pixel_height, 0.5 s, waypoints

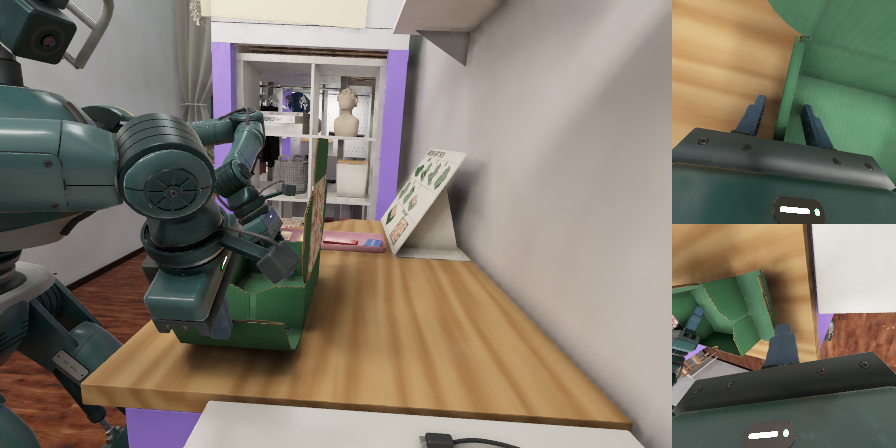R -118 209 372, 3 88 48, -4 48 -88, 0. L -84 261 723, 55 83 3, -3 5 -100, 50. Base. Camera 285, 1 23 97, 100 -5 0

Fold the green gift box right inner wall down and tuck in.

R226303093504499501501 L289268015500500498500 B500500500
